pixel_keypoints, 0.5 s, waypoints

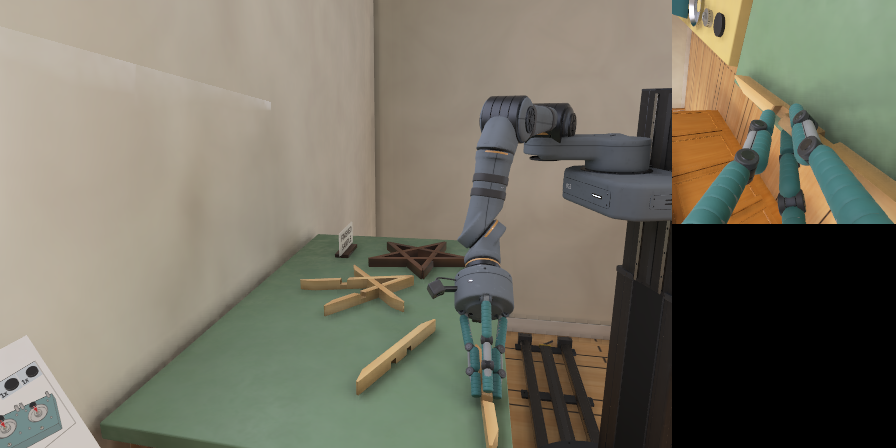R 239 259 818, -13 81 -57, -78 27 57, 20. Base. Camera 486, -3 -97 -24

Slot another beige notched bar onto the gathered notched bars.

R646622495655723502643725488 B500500500
